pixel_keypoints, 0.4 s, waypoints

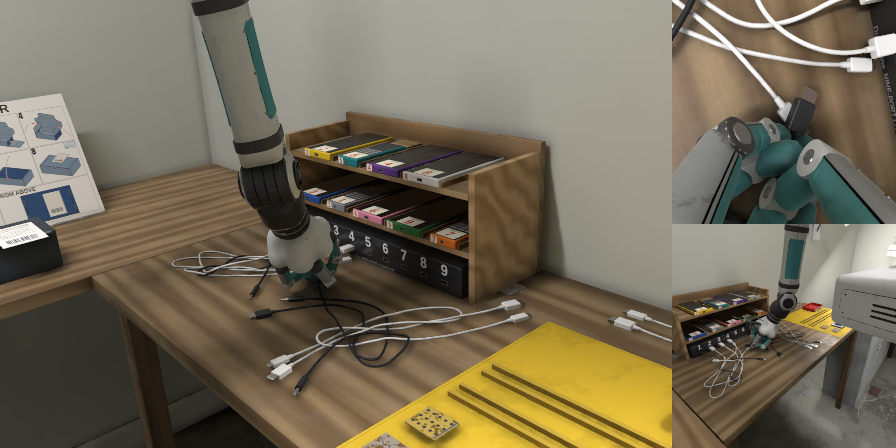R -33 87 1075, 22 58 78, 90 19 -39, 5, tips 0 -6 144, -21 7 91, 7 10 148, 13 2 116, 10 -9 115. Base. Camera 459, -7 -94 -34

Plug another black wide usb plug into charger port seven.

R459508497473569497484573499t500507496i501500502m499497499r499495496l502503495
